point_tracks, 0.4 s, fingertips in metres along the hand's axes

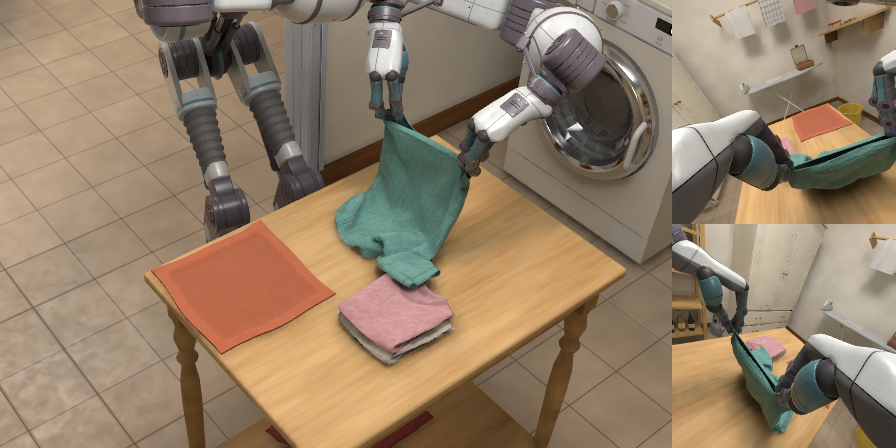R 113 -217 1844, 14 84 53, -32 55 -78, 0, tips 20 52 153, 30 63 155, 4 59 153. L 247 -110 1723, -29 67 68, 72 -32 62, 0, tips 22 -52 153, 31 -66 155, 8 -58 153. Base. Camera 2073, 3 -75 -66
0: (386.5, 53.2, 1.780)
1: (394.9, 108.6, 1.851)
2: (392.1, 113.3, 1.836)
3 thumb: (0.020, 0.052, 0.153)
4 index: (0.030, 0.063, 0.155)
5 middle: (0.004, 0.059, 0.153)
10: (498.3, 112.5, 1.641)
11: (474.8, 160.8, 1.729)
12: (467.9, 163.9, 1.717)
13 thumb: (0.022, -0.052, 0.153)
14 index: (0.031, -0.066, 0.155)
15 middle: (0.008, -0.058, 0.153)
base: (0.000, 0.000, 0.000)

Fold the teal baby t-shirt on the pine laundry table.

0: (401.2, 61.4, 1.817)
1: (407.7, 116.0, 1.887)
2: (405.0, 120.4, 1.871)
3 thumb: (0.026, 0.090, 0.134)
4 index: (0.028, 0.036, 0.141)
5 middle: (0.007, 0.049, 0.148)
10: (511.4, 118.7, 1.680)
11: (486.9, 167.2, 1.764)
12: (480.2, 169.8, 1.752)
13 thumb: (0.026, -0.090, 0.134)
14 index: (0.028, -0.038, 0.142)
15 middle: (0.007, -0.048, 0.148)
